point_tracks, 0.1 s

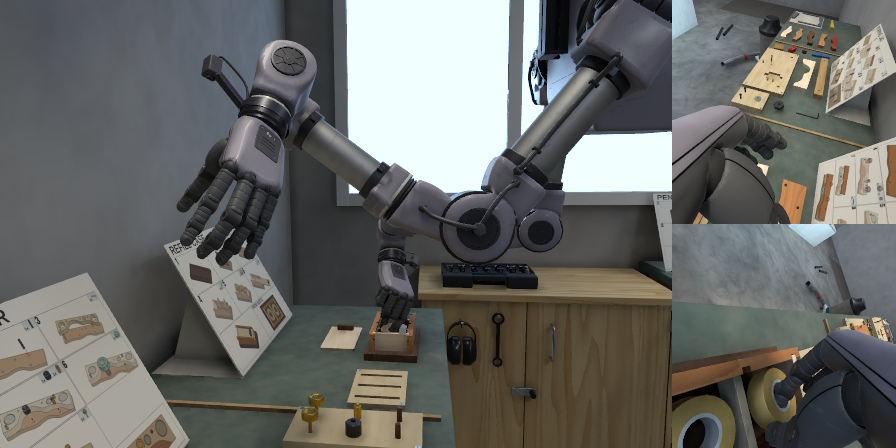R 114 225 1230, -36 93 4, 37 19 -91, 2, tips 15 35 124, 21 59 125, 5 45 63, -12 43 56, -28 41 50. L -161 -4 618, -62 78 7, -35 -36 86, 96, tips 15 12 123, 26 -105 124, 5 -106 125, -16 -106 122, -40 -102 103. Base. Camera 439, -2 -99 -13
0: (406.4, 274.2, 1.225)
1: (384.2, 322.7, 1.240)
2: (388.6, 326.2, 1.220)
3: (0.015, 0.035, 0.124)
4: (0.021, 0.059, 0.125)
5: (0.005, 0.045, 0.063)
6: (-0.012, 0.043, 0.056)
7: (-0.028, 0.041, 0.050)
10: (257.1, 134.7, 0.610)
11: (184.5, 202.7, 0.668)
12: (198.1, 239.8, 0.568)
13: (0.015, 0.012, 0.123)
14: (0.026, -0.105, 0.124)
15: (0.005, -0.106, 0.125)
16: (-0.016, -0.106, 0.122)
17: (-0.040, -0.102, 0.103)
base: (0.000, 0.000, 0.000)

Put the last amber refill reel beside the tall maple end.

0: (406.4, 276.5, 1.225)
1: (384.3, 325.0, 1.240)
2: (388.5, 328.3, 1.221)
3: (0.018, 0.049, 0.119)
4: (0.020, 0.045, 0.120)
10: (257.1, 134.9, 0.610)
11: (184.6, 202.9, 0.668)
12: (198.1, 240.0, 0.568)
